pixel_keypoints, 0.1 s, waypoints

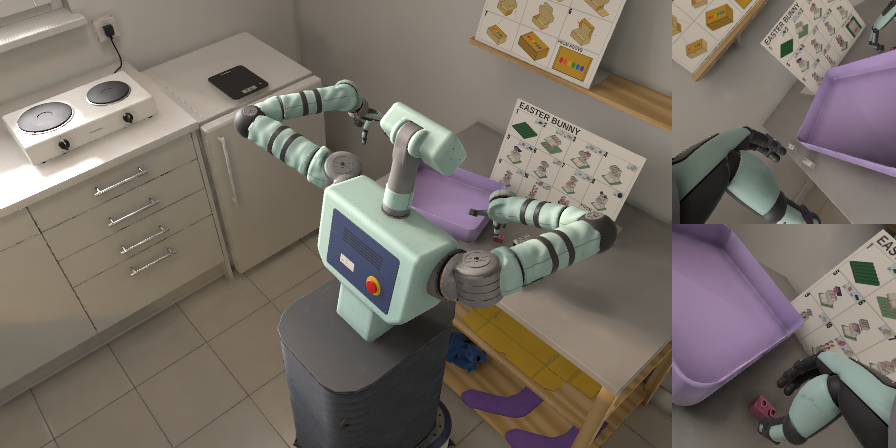R 488 17 1746, 4 73 69, 46 -62 63, 38, tips 13 14 104, 18 65 105, 4 65 105. L 125 -273 1830, 5 72 70, -88 36 -32, 72, tips 13 3 104, 17 -81 105, 3 -82 106. Base. Camera 1298, -5 -72 -70

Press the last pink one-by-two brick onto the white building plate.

R667465503658517505662502502t500505500i500495500m500495500 L538320501525377500552361501t500500500i501499500m499500500 B500500500
